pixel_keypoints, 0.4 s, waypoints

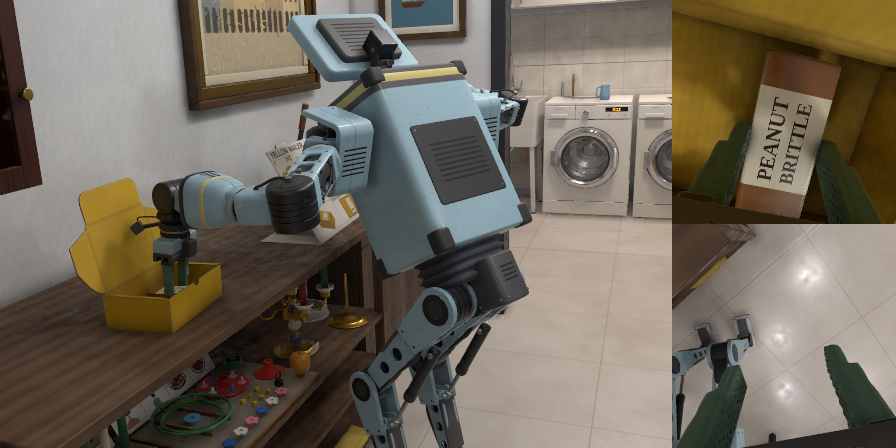R 274 -226 2260, 12 97 21, 75 -23 62, 59. L -357 139 1563, -4 96 28, 29 -25 92, 49. Base. Camera 1344, -5 -97 -25

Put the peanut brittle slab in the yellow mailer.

R580339500 L340529503351596508333615499 B500500500
